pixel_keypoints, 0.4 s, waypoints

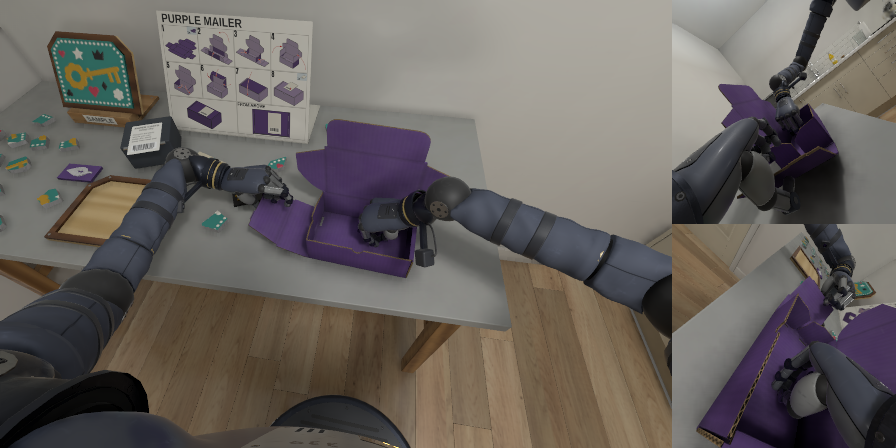R 88 36 698, 4 44 90, -97 -21 15, 0, tips 12 41 121, 23 43 122, 6 51 124, -10 42 60, -21 40 54. L -120 -30 692, 62 55 55, -76 25 61, 30, tips 16 -16 107, 16 -77 107, 6 -44 74, -10 -40 66, -22 -39 60. Base. Camera 602, 0 -59 -81

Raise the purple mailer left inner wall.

R542490513542528510535525510t500499500i505510504m500499500r500500500l500500500 L423401411454465429471459437t500500500i500499500m500499500r500500499l500500500 B500500500
